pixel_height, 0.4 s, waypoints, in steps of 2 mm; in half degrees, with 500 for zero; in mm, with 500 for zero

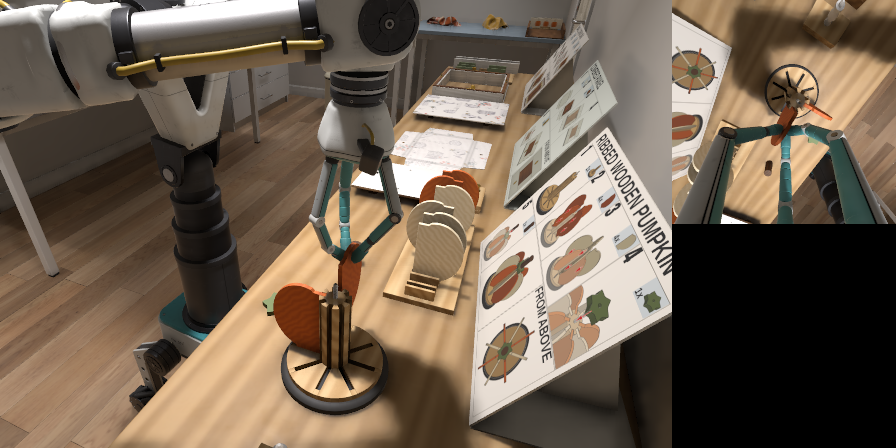R 21 335 458, -2 100 1, -93 -2 38, 0, tips 0 -7 199, 3 5 198, -3 5 199. Camera 1303, 1 53 85, 100 -1 0

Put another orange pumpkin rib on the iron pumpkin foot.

R348278462500500500554t500531485i464476477m537476475
